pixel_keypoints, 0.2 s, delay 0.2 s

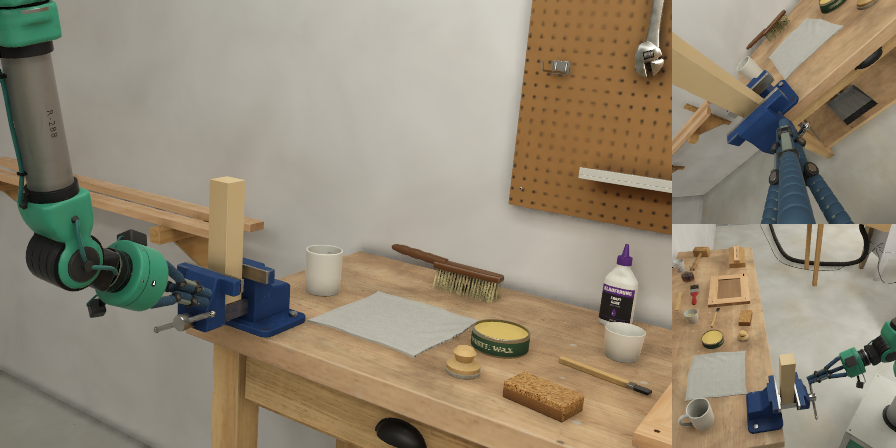R -228 123 1338, 50 26 83, 81 19 -55, 2. Camera 562, 6 -97 -24

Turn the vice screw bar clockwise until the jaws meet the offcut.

R327658505371671503378676506
